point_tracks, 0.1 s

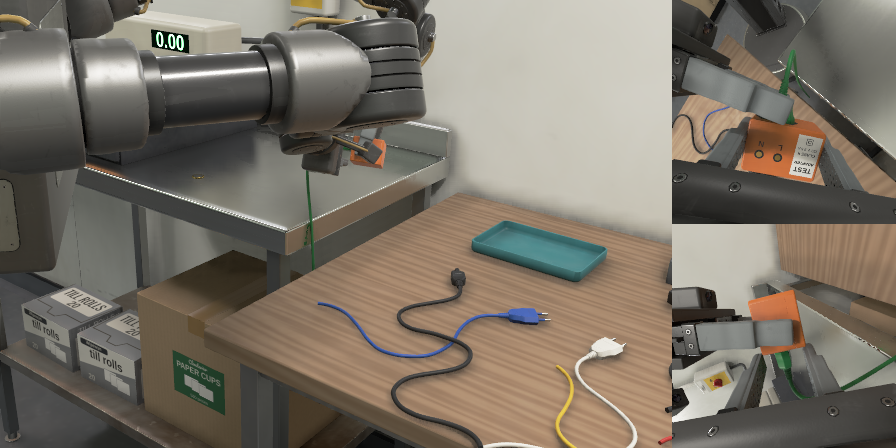R 12 -128 1255, 28 4 96, -17 99 1, 44. L 47 -117 1266, -33 94 1, 11 3 99, 70. Base. Camera 547, 3 -93 -37
0: (320.4, 132.4, 1.140)
1: (345.5, 124.4, 1.255)
2: (338.9, 163.2, 1.255)
10: (388.5, 81.7, 1.265)
11: (365.8, 154.5, 1.311)
12: (361.7, 147.9, 1.222)
base: (0.000, 0.000, 0.000)

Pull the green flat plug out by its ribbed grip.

0: (320.2, 132.8, 1.139)
1: (343.5, 136.9, 1.254)
2: (341.1, 151.3, 1.255)
10: (388.5, 81.5, 1.265)
11: (365.6, 153.9, 1.306)
12: (361.9, 148.1, 1.226)
